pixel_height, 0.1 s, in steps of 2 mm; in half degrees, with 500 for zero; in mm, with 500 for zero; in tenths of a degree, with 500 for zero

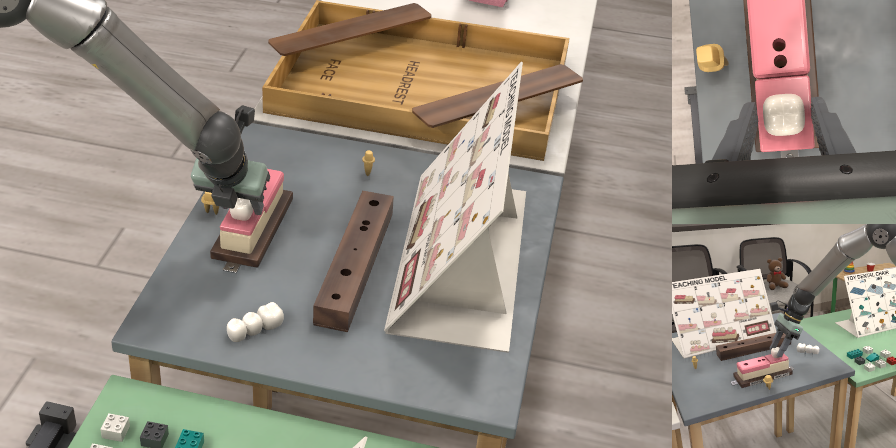R -124 1106 1457, 13 88 46, 96 0 -26, 47. Base. Camera 1979, 2 62 79, 100 -3 0

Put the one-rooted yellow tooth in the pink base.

R243187451501501500500
